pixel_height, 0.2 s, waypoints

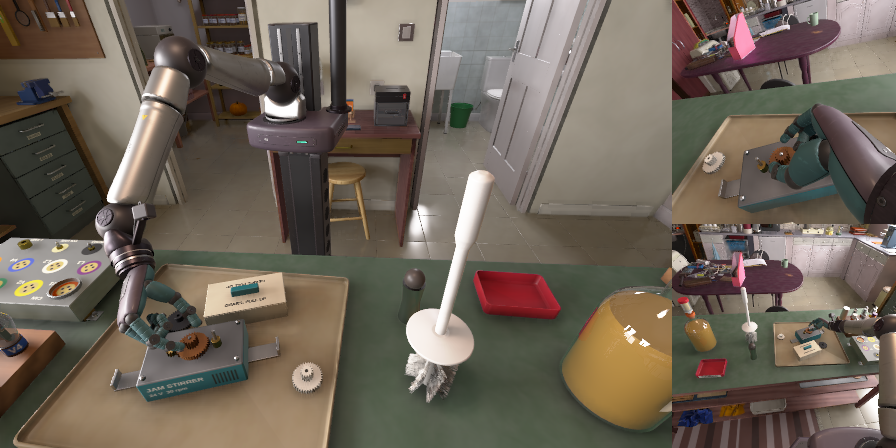R -257 436 325, 75 64 -17, -22 0 -98, 18, tips 15 23 124, 15 70 126, 7 44 74, -10 40 66, -21 39 59. Base. Camera 536, -1 57 82, 100 2 0

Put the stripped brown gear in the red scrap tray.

R186337088500500500494t500504500i500494500m500500500r500500500l500500500 B500500500
